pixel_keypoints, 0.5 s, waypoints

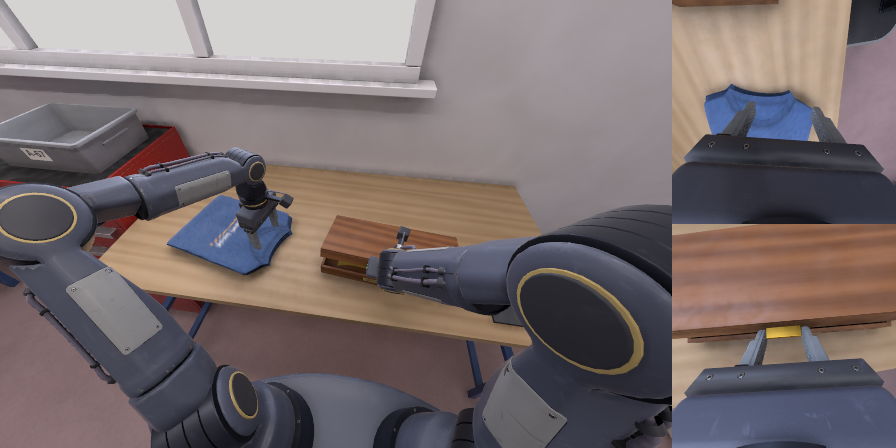R 143 130 670, 14 20 97, 96 20 -18, 50. L -198 27 697, 0 68 73, -36 68 -64, 80. Base. Head 8 47. Camera 1480, 0 -68 -73

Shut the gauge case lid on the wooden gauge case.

R551585540537579532559587534 L420466499420532500439495499 B500500500
